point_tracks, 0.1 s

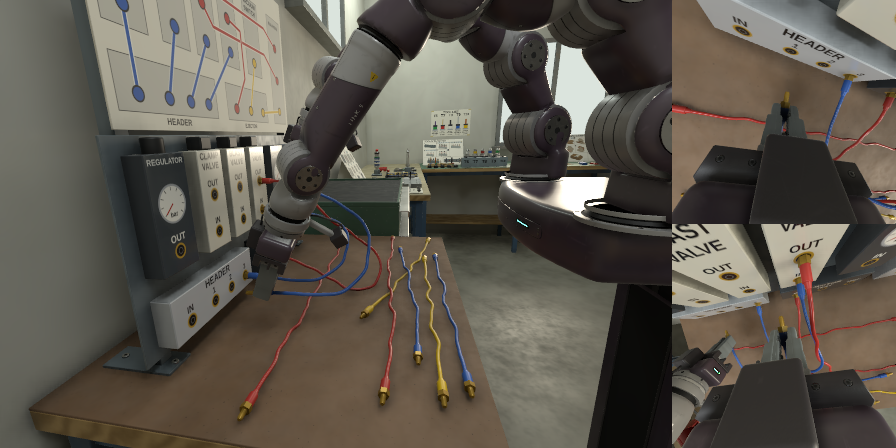R -90 -79 680, -38 86 34, 24 -26 94, 12. L -121 108 557, -33 83 44, 10 -43 90, 12. Base. Camera 330, -4 -97 -25
0: (312.0, 129.5, 0.640)
1: (288.6, 186.2, 0.665)
2: (294.1, 183.9, 0.695)
10: (282.3, 228.4, 0.504)
11: (266.3, 281.4, 0.571)
12: (260.8, 292.7, 0.543)
base: (0.000, 0.000, 0.000)

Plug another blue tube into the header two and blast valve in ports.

0: (306.5, 140.4, 0.643)
1: (284.1, 196.1, 0.672)
2: (287.6, 194.3, 0.691)
10: (278.1, 233.6, 0.500)
11: (261.1, 285.2, 0.568)
12: (256.4, 292.7, 0.550)
